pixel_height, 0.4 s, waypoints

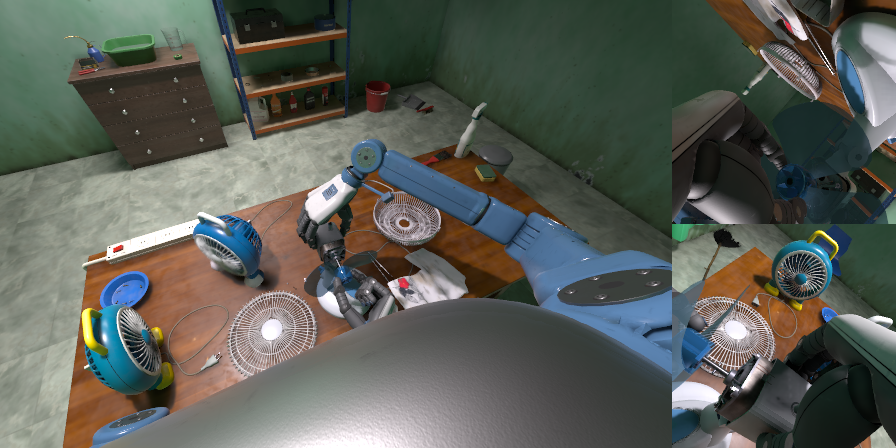R -23 667 505, -1 100 0, -92 -1 -40, 69, tips 21 24 177, 30 115 178, 6 114 178, -18 110 173, -39 111 155. L 32 683 370, -53 -6 85, -81 -28 -52, 22, tips 21 -36 176, 21 -95 178, 9 -64 89, -14 -61 79, -31 -59 73. Camera 915, 0 77 64, 100 0 0

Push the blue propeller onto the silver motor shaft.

R328236248500500500486t500530494i500481498m500489498r501496499l500500500 L346277232500500500485t502487497i502513497m500500500r500500500l501500500
